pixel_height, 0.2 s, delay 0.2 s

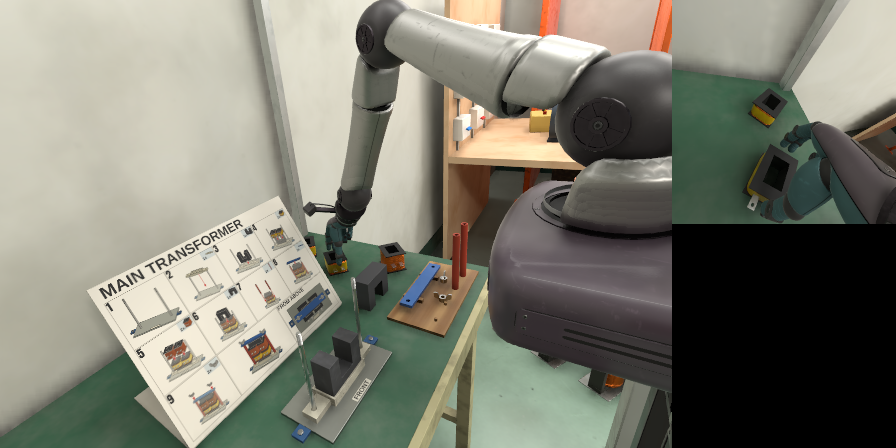R -61 491 877, -13 99 -4, -24 0 97, 76, tips 16 1 125, 24 91 125, 7 92 125, -10 40 66, -21 39 60. Base. Camera 539, -5 42 91, 99 12 0

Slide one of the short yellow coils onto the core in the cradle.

R334255039500500500485t499504500i500492500m500490500r500500500l500500500 B500500500
